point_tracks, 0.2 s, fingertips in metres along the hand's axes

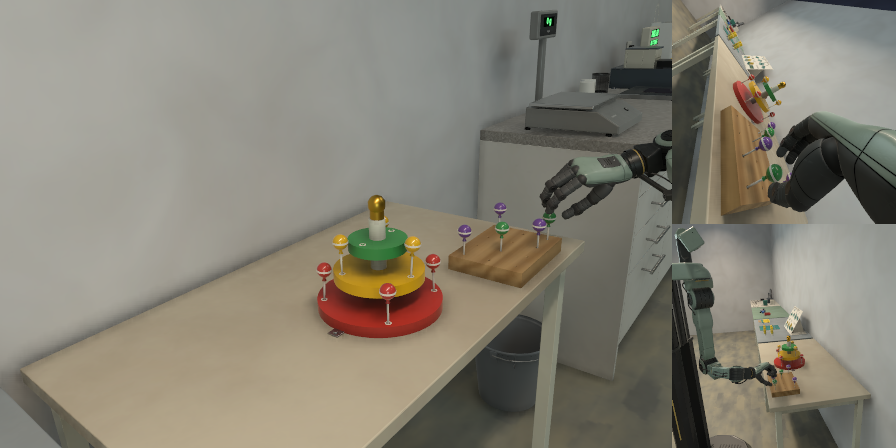R 510 -35 1264, -51 65 56, -85 -31 -42, 41, tips 19 26 149, 31 86 150, 8 86 150, -13 49 80. Camera 547, -6 -94 -35
0: (599.5, 170.4, 1.197)
1: (567.6, 211.8, 1.277)
2: (549.3, 203.3, 1.251)
3 thumb: (0.019, 0.026, 0.149)
4 index: (0.031, 0.086, 0.150)
5 middle: (0.008, 0.086, 0.150)
6 ring: (-0.013, 0.049, 0.080)

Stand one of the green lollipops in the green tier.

0: (593.0, 176.3, 1.207)
1: (560.4, 216.4, 1.285)
2: (544.9, 209.3, 1.263)
3 thumb: (0.020, 0.033, 0.149)
4 index: (0.031, 0.081, 0.150)
5 middle: (0.008, 0.081, 0.150)
6 ring: (-0.013, 0.048, 0.079)
